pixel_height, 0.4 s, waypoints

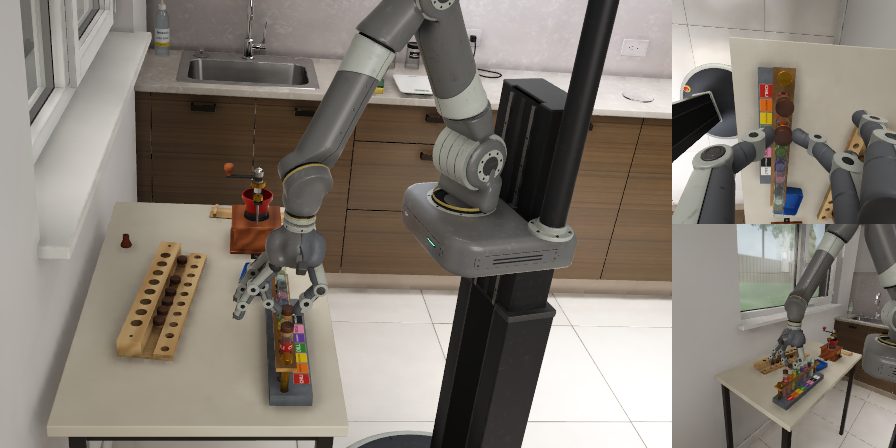R -16 881 1363, -5 100 -1, -99 -5 -10, 19, tips 0 -23 176, 30 95 176, 0 20 178, -30 95 176. Base. Camera 1059, 4 45 89, 100 -9 0

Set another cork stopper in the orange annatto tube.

R286308170500500500486t500506498i500500500m500491497r500500500 B500500500
